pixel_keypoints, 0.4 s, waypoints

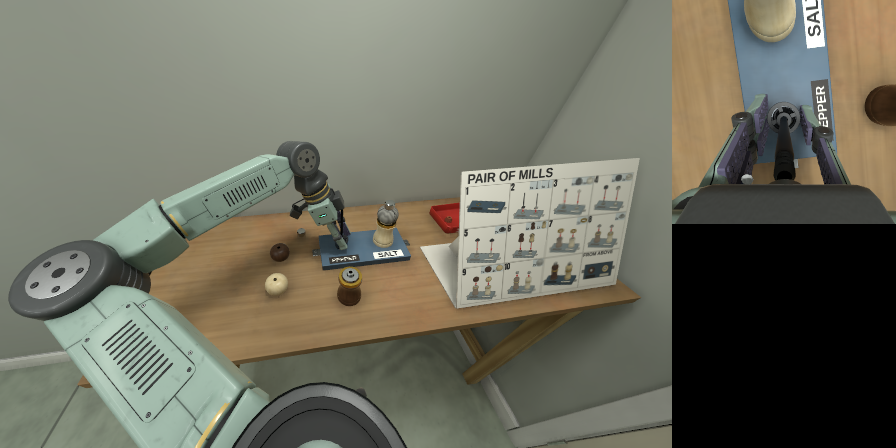R 15 37 608, 38 69 62, 2 66 -75, 35. Base. Head -9 41. Camera 1340, 0 -75 -66

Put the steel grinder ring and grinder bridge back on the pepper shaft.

R486470501504505512505534488 B500500500 E500500
